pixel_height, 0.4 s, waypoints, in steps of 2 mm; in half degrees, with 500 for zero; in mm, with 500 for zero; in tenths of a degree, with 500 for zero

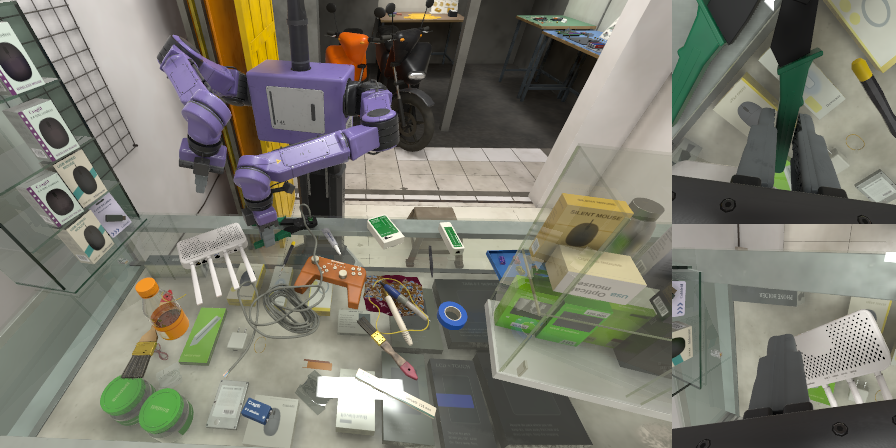R -344 443 638, -37 92 10, 92 35 19, 0. L -193 593 599, 0 100 0, 51 0 -86, 18. Base. Camera 1608, 0 67 74, 100 1 0

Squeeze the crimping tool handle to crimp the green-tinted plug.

R200185582 L265231518475500495482 B500500500
